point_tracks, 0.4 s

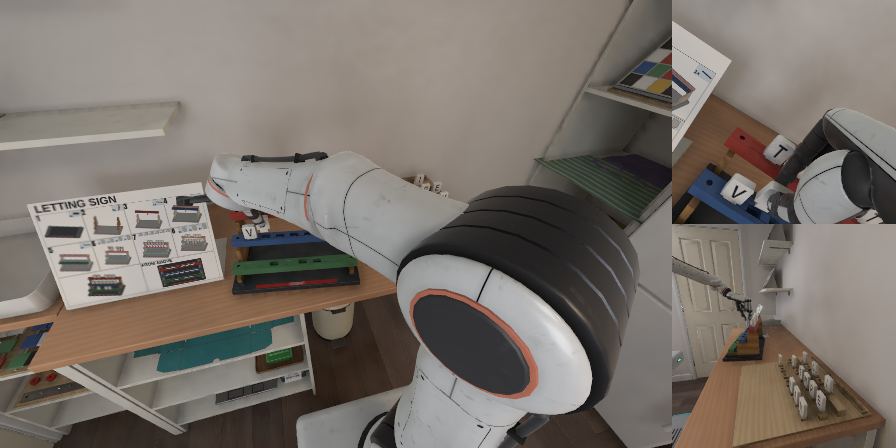R -209 -18 733, -2 61 79, -10 -79 61, 0, tips 21 53 177, 23 78 179, 9 63 91, -14 60 81, -31 59 74. Base. Camera 677, 0 -75 -66
0: (249.6, 185.0, 0.638)
1: (259.7, 219.2, 0.727)
2: (260.2, 213.6, 0.739)
3: (0.021, 0.053, 0.177)
4: (0.023, 0.078, 0.179)
5: (0.009, 0.063, 0.091)
6: (-0.014, 0.060, 0.081)
7: (-0.031, 0.059, 0.074)
base: (0.000, 0.000, 0.000)

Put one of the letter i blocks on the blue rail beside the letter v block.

0: (251.6, 190.8, 0.649)
1: (261.0, 223.9, 0.738)
2: (261.5, 218.3, 0.750)
3: (0.022, 0.061, 0.175)
4: (0.024, 0.071, 0.176)
5: (0.009, 0.063, 0.092)
6: (-0.015, 0.060, 0.082)
7: (-0.030, 0.058, 0.075)
